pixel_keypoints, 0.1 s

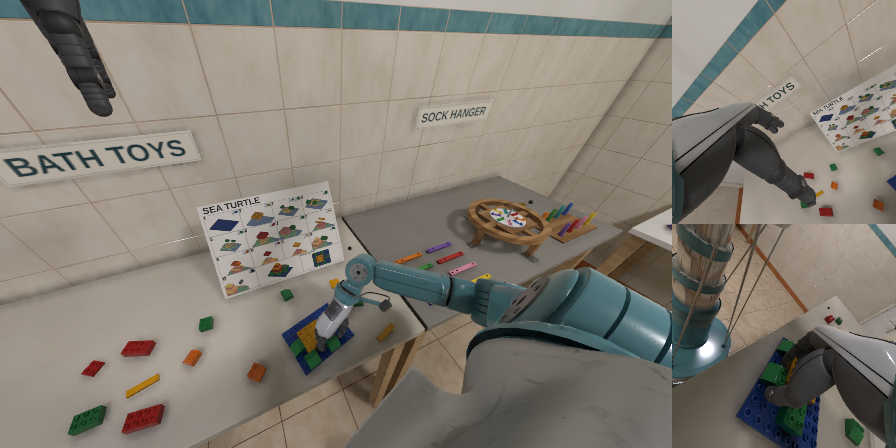R -11 308 594, 0 79 61, -78 38 -49, 24, tips 16 20 124, 15 73 125, 7 44 70. L -246 -135 232, 0 79 62, 63 48 -61, 96, tips 15 12 123, 21 -106 124, 4 -106 125. Base. Camera 635, 0 -79 -62

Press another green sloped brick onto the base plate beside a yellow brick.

R495627483503657489487675482t500497500i500503500m500500503 L153087501
